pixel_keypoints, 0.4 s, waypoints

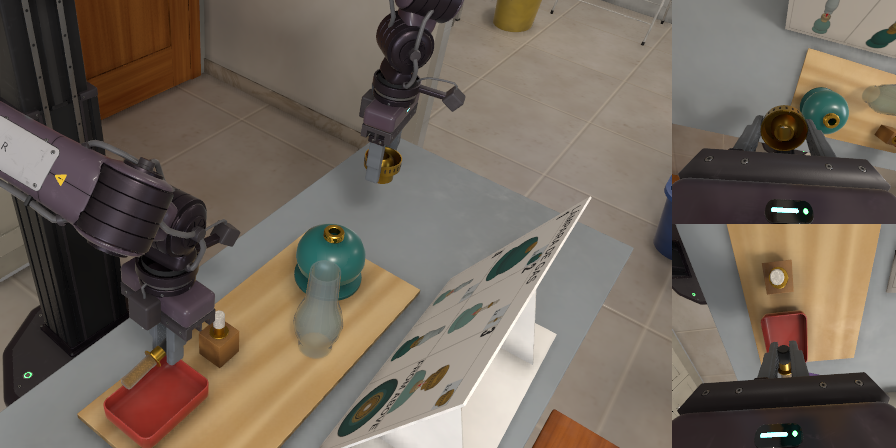R -211 156 828, -15 78 61, 80 46 -39, 15. L 72 -96 1042, -11 75 65, -44 55 -71, 58. Base. Camera 784, 11 -75 -65

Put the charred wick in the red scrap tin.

R333598519325690515340708518 L557309500536423505552393496 B500500500
